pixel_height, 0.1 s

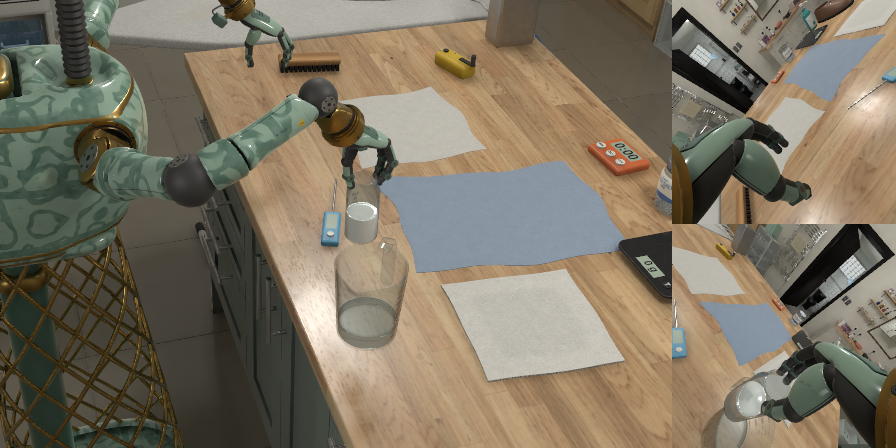R 83 877 1272, 0 100 1, 88 0 48, 34, tips 13 14 105, 18 62 105, 3 59 105. L -99 961 1796, 0 100 0, -99 0 -14, 54, tips 13 -6 105, 18 -72 105, 3 -73 106. Camera 1157, 3 61 80, 100 -4 0

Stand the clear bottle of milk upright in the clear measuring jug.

R373192281499501500485t501514498i499490498m500497499 L267061197500500500501t500500500i500499500m500500500
